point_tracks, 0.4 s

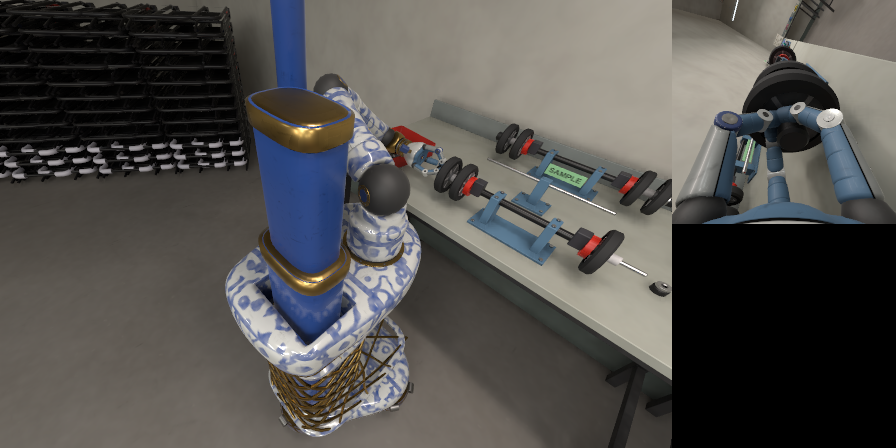R 345 -172 891, 65 56 -51, -7 71 70, 4, tips 0 -7 139, 7 -6 137, -9 -10 136. Base. Camera 1357, 5 -73 -68
0: (413.5, 152.4, 0.952)
1: (444.8, 165.7, 0.883)
2: (442.3, 172.0, 0.899)
3: (0.000, -0.007, 0.139)
4: (0.007, -0.006, 0.137)
5: (-0.009, -0.010, 0.136)
base: (0.000, 0.000, 0.000)

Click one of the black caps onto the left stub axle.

0: (414.2, 154.5, 0.956)
1: (445.1, 168.6, 0.889)
2: (443.0, 173.8, 0.903)
3: (0.000, -0.010, 0.141)
4: (0.006, 0.000, 0.138)
5: (-0.003, -0.001, 0.137)
